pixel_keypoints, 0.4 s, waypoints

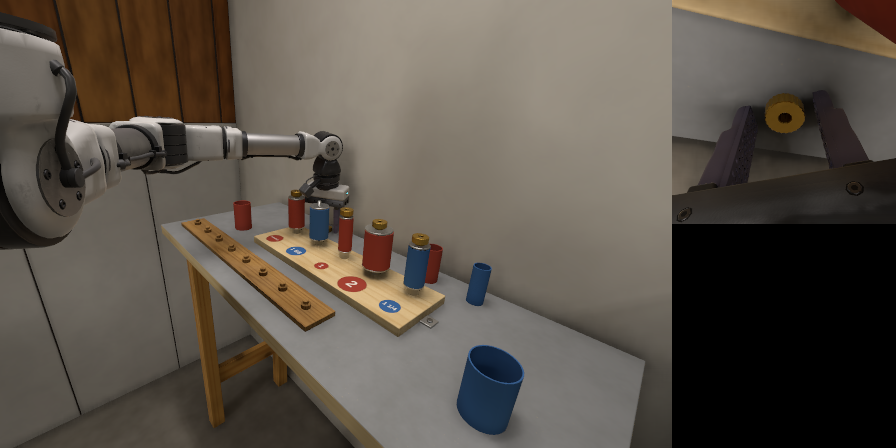R -24 8 861, 0 90 44, -93 -17 33, 44. Base. Camera 327, 4 -94 -35

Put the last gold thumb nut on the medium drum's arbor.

R490443500497504505483501496
